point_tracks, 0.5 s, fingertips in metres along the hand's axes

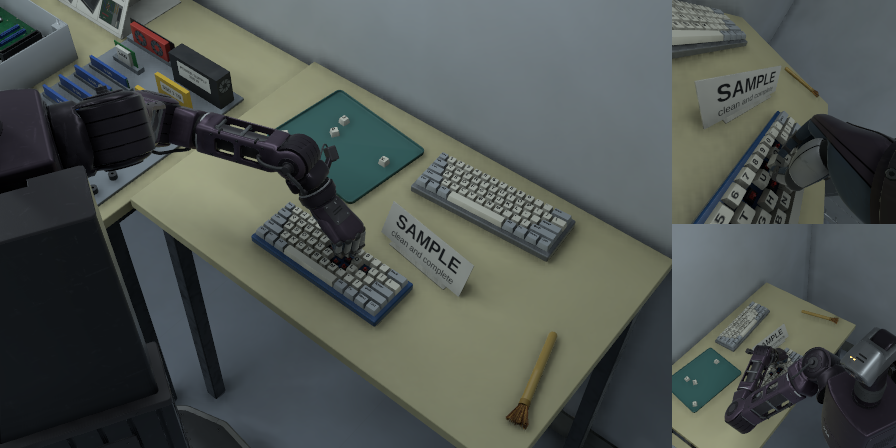R 21 43 1540, 2 64 77, 76 49 -43, 5, tips 13 27 104, 13 51 105, 5 38 54, -9 35 49, -18 35 44. Base. Camera 1260, -2 -64 -76
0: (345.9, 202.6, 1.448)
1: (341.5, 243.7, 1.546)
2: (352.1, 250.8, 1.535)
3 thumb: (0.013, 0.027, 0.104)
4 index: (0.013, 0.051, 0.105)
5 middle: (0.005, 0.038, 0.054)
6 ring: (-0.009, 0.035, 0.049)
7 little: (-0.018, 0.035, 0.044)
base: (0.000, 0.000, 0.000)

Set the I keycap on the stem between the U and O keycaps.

0: (347.0, 204.6, 1.453)
1: (343.5, 246.4, 1.549)
2: (352.0, 252.1, 1.540)
3 thumb: (0.013, 0.034, 0.102)
4 index: (0.014, 0.044, 0.103)
7 little: (-0.018, 0.034, 0.045)
